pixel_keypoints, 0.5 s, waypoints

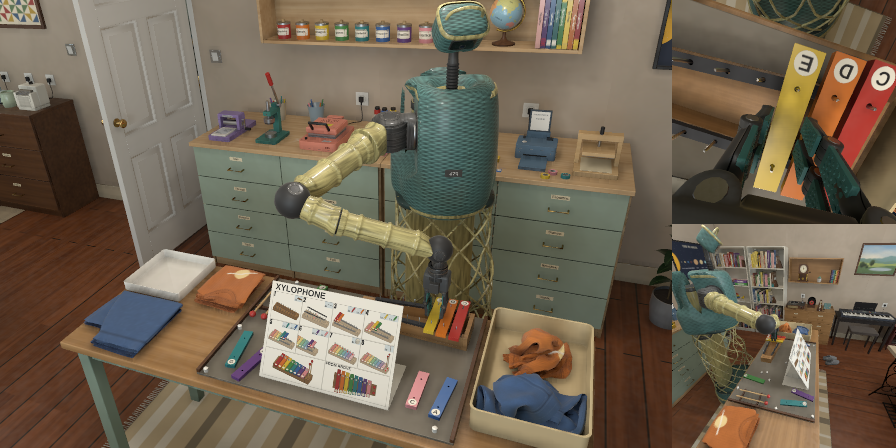R 330 281 1883, 4 88 48, 93 15 -35, 36. Base. Camera 1266, -5 -88 -48

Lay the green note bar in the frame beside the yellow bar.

R599575498588617499607623497 B500500500
